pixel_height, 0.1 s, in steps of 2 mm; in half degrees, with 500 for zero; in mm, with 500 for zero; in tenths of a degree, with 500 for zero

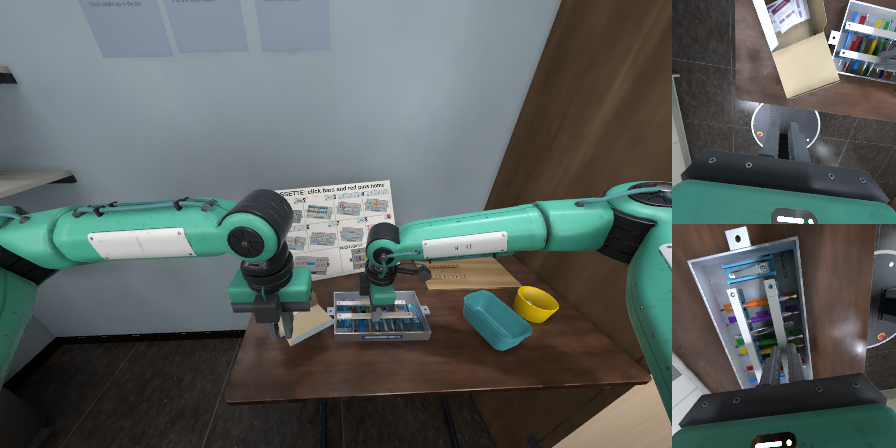R 97 472 370, 0 100 0, 2 0 -100, 11. L -93 348 239, 1 100 0, 100 -1 1, 13. Base. Camera 1299, 0 50 86, 100 0 0

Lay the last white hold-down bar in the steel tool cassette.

R374313412500500500489 L280329476 B500500500
